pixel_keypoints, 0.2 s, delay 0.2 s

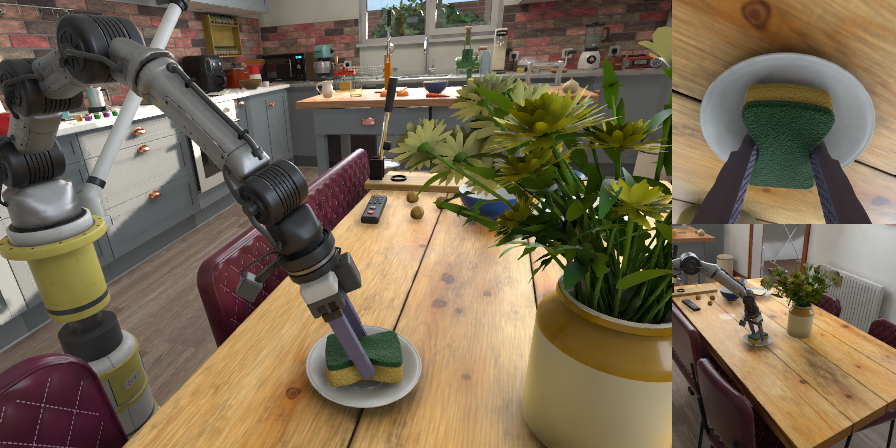R 35 165 514, 43 83 35, -1 -39 92, 44. Camera 389, -6 -92 -39

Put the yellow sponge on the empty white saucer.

R486581500529733465524653530
